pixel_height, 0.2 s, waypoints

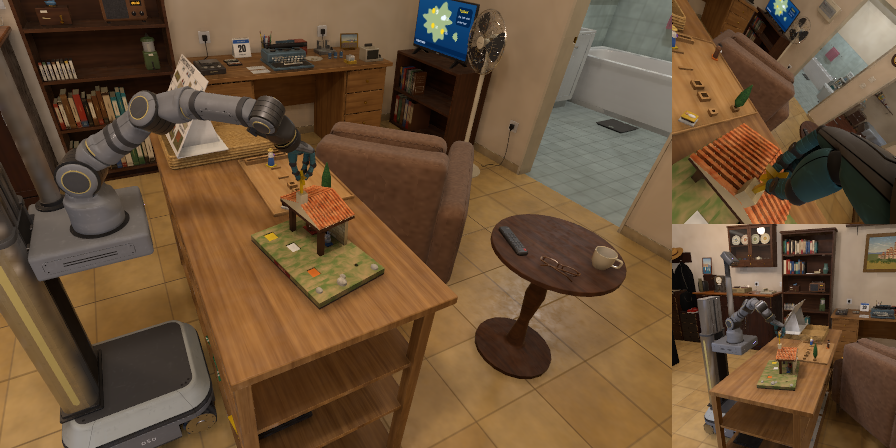R -70 507 929, -2 100 1, 73 1 69, 5, tips 13 30 105, 18 47 106, 3 47 106. Base. Camera 752, 2 58 82, 100 -4 0

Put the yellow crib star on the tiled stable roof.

R301177237500500502495t500504498i499497498m500497498 B500500500
